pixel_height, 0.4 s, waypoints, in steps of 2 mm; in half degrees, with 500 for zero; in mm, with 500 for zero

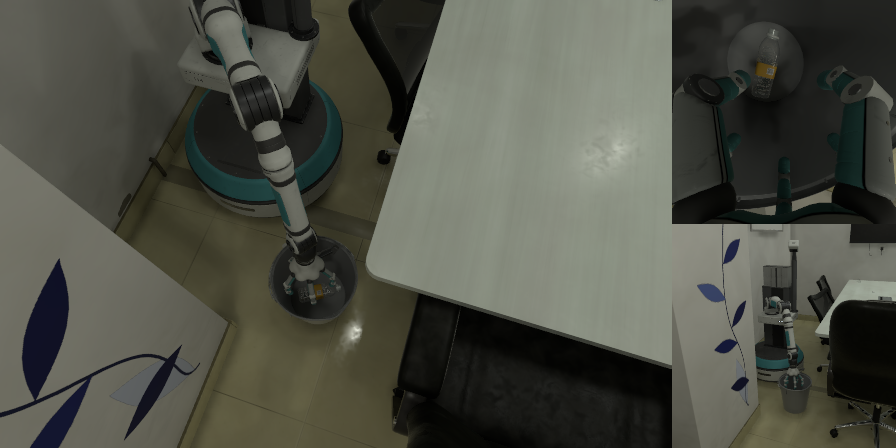R -104 1372 388, 3 98 -21, -42 -17 -89, 123, tips 0 -70 146, 66 -21 147, 41 56 147, -41 56 147, -66 -21 147. Camera 1600, -1 92 40, 100 1 0

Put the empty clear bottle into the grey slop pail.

R307272163501500503534t500482500i518494500m510515500r489514500l483494500
